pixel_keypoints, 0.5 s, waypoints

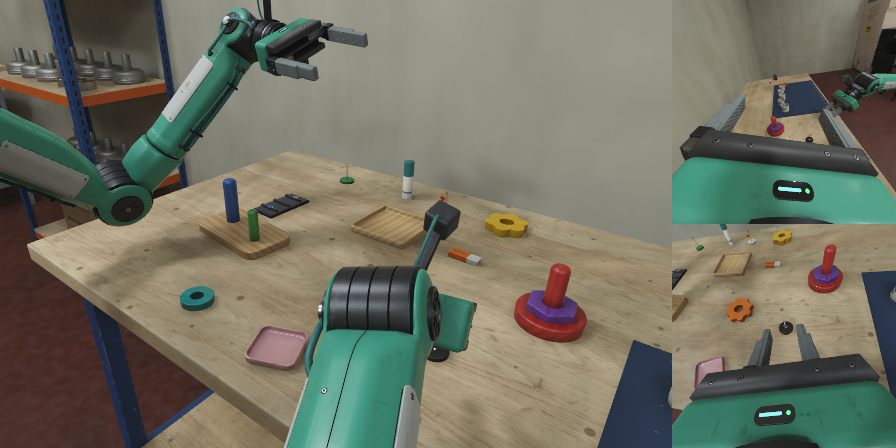R 110 101 556, 36 16 92, 90 20 -39, 36. L 0 -256 725, 76 35 -54, -63 59 -50, 110. Base. Camera 474, 0 -89 -45

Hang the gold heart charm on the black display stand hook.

R570619490570614491617634491 L444230500 B500500500
